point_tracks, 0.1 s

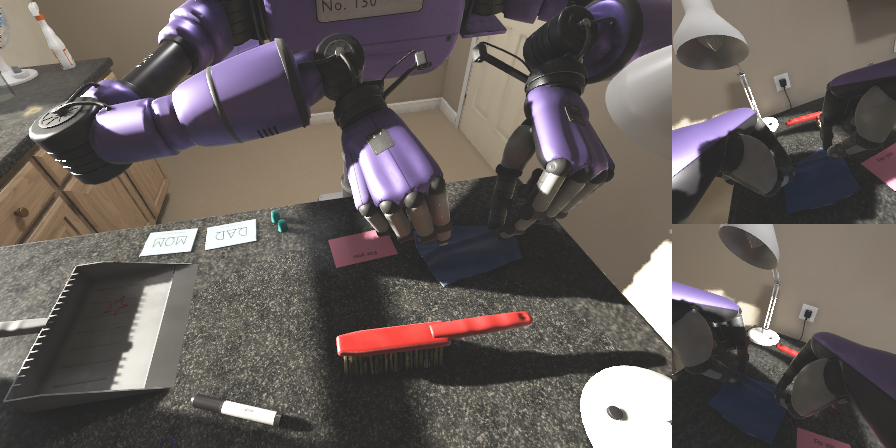R 183 18 595, 46 71 54, 11 55 -83, 0, tips 27 73 214, 29 93 216, 12 79 110, -18 75 98, -39 73 89. L 304 1 599, -28 82 50, -12 -55 83, 0, tips 28 -70 215, 29 -97 217, 11 -79 109, -17 -75 98, -38 -73 89. Camera 1423, -7 -71 -70
0: (414.4, 181.5, 0.530)
1: (434.0, 229.9, 0.603)
2: (438.1, 236.3, 0.586)
3: (0.027, 0.073, 0.214)
4: (0.029, 0.093, 0.216)
5: (0.012, 0.079, 0.110)
6: (-0.018, 0.075, 0.098)
7: (-0.039, 0.073, 0.089)
10: (540.5, 163.6, 0.539)
11: (498.5, 220.4, 0.607)
12: (504.5, 226.4, 0.591)
13: (0.028, -0.070, 0.215)
14: (0.029, -0.097, 0.217)
15: (0.011, -0.079, 0.109)
16: (-0.017, -0.075, 0.098)
17: (-0.038, -0.073, 0.089)

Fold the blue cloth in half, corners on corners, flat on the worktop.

0: (414.9, 177.3, 0.527)
1: (438.0, 232.1, 0.586)
2: (442.4, 237.2, 0.567)
3: (0.027, 0.080, 0.212)
4: (0.030, 0.087, 0.214)
5: (0.011, 0.078, 0.110)
6: (-0.018, 0.076, 0.097)
7: (-0.037, 0.072, 0.090)
10: (541.3, 159.7, 0.535)
11: (503.4, 222.2, 0.590)
12: (509.9, 227.0, 0.572)
13: (0.028, -0.078, 0.212)
14: (0.030, -0.088, 0.214)
16: (-0.018, -0.076, 0.098)
